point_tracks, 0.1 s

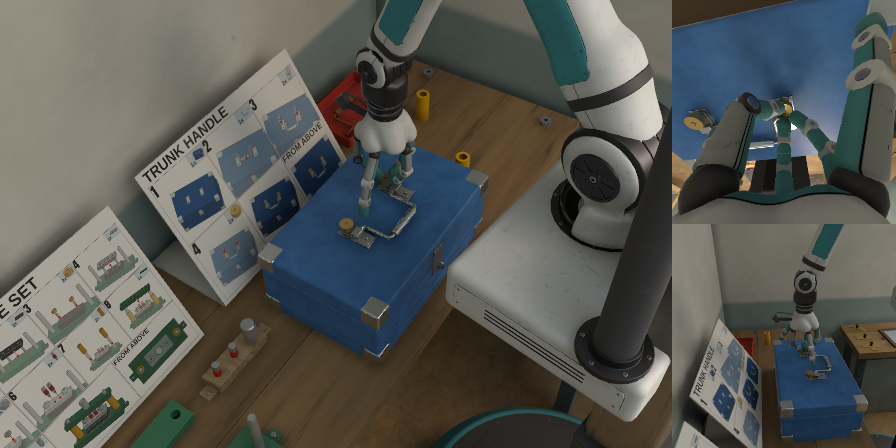R 90 -90 1443, 6 66 75, 99 7 -14, 11, tips 0 -12 144, 101 -33 139, 9 11 145, -8 11 145, -93 -30 143. Base. Camera 1213, -5 -66 -75
0: (384.2, 123.2, 1.353)
1: (376.6, 172.7, 1.445)
2: (393.6, 173.7, 1.441)
3: (0.000, -0.012, 0.144)
4: (0.101, -0.033, 0.139)
5: (0.009, 0.011, 0.145)
6: (-0.008, 0.011, 0.145)
7: (-0.093, -0.030, 0.143)
base: (0.000, 0.000, 0.000)

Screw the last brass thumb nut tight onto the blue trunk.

0: (384.3, 124.2, 1.354)
1: (380.0, 172.3, 1.448)
2: (389.8, 175.8, 1.441)
3: (0.000, -0.009, 0.143)
4: (0.094, -0.031, 0.143)
5: (0.006, 0.009, 0.143)
6: (-0.005, 0.007, 0.142)
7: (-0.091, -0.029, 0.144)
